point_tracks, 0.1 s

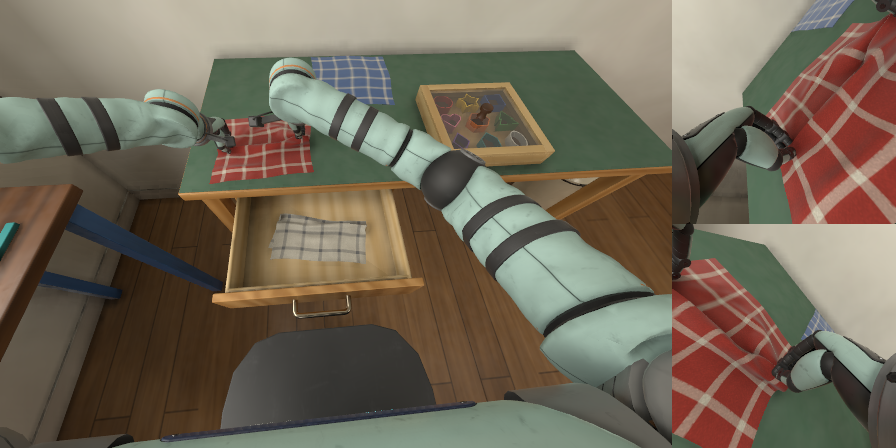R -91 -218 573, -1 45 89, -8 -89 45, 0, tips 11 41 101, 17 39 102, 4 46 104. L -273 -189 586, -2 41 91, 8 91 -40, 0, tips 13 -36 102, 17 -48 104, 3 -48 104. Base. Head -5 50. Camera 1256, 2 -45 -89
0: (290.6, 87.7, 0.466)
1: (298.3, 137.7, 0.569)
2: (298.1, 131.8, 0.578)
3: (0.011, 0.041, 0.101)
4: (0.017, 0.039, 0.102)
5: (0.004, 0.046, 0.104)
10: (203.8, 107.2, 0.477)
11: (226.7, 151.3, 0.582)
12: (227.6, 145.1, 0.590)
13: (0.013, -0.036, 0.102)
14: (0.017, -0.048, 0.104)
15: (0.003, -0.048, 0.104)
base: (0.000, 0.000, 0.000)
head: (-0.088, 0.872)

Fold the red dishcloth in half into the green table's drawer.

0: (290.5, 87.8, 0.466)
1: (298.2, 137.7, 0.569)
2: (298.1, 131.9, 0.578)
3: (0.016, 0.059, 0.091)
4: (0.016, 0.029, 0.096)
5: (0.004, 0.037, 0.100)
10: (202.9, 105.3, 0.474)
11: (226.1, 150.2, 0.579)
12: (227.0, 144.0, 0.587)
13: (0.014, -0.045, 0.099)
14: (0.017, -0.040, 0.101)
15: (0.003, -0.046, 0.103)
